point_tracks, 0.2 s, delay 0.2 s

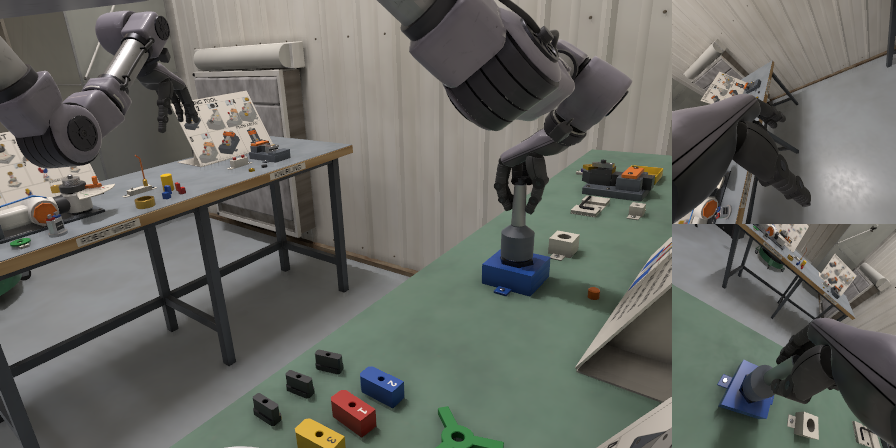R 322 -35 869, 9 93 36, -65 -22 73, 19, tips 15 29 124, 22 66 125, 5 62 126, -11 40 66, -27 38 60. L -360 -231 1130, 8 93 36, -29 37 -88, 96, tips 15 12 123, 26 -105 124, 5 -106 125, -16 -106 122, -40 -102 103. Base. Camera 455, -8 -93 -36
0: (522.6, 135.2, 0.826)
1: (529.7, 205.5, 0.855)
2: (509.0, 201.2, 0.884)
3: (0.015, 0.029, 0.124)
4: (0.022, 0.066, 0.125)
5: (0.005, 0.062, 0.126)
6: (-0.011, 0.040, 0.066)
7: (-0.027, 0.038, 0.060)
10: (165.9, 66.4, 1.086)
11: (161.4, 126.4, 1.078)
12: (190.6, 116.9, 1.181)
13: (0.015, 0.012, 0.123)
14: (0.026, -0.105, 0.124)
15: (0.005, -0.106, 0.125)
16: (-0.016, -0.106, 0.122)
17: (-0.040, -0.102, 0.103)
base: (0.000, 0.000, 0.000)

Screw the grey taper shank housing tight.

0: (522.6, 135.7, 0.827)
1: (523.6, 205.3, 0.861)
2: (514.9, 202.3, 0.878)
3: (0.018, 0.059, 0.113)
4: (0.021, 0.048, 0.120)
5: (0.005, 0.051, 0.120)
6: (-0.011, 0.040, 0.062)
7: (-0.027, 0.038, 0.056)
